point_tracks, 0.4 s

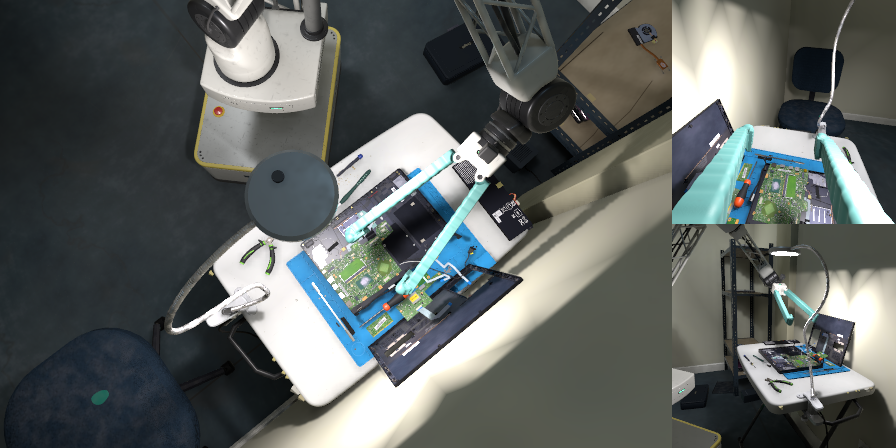R 92 73 842, -61 70 37, -69 -70 18, 123. Camera 1074, -1 -18 -98
0: (418.8, 217.4, 0.798)
1: (404.0, 282.7, 0.829)
2: (355.2, 233.8, 0.855)

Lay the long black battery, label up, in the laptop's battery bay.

0: (434.1, 195.8, 0.846)
1: (435.0, 257.9, 0.880)
2: (379.8, 228.0, 0.898)
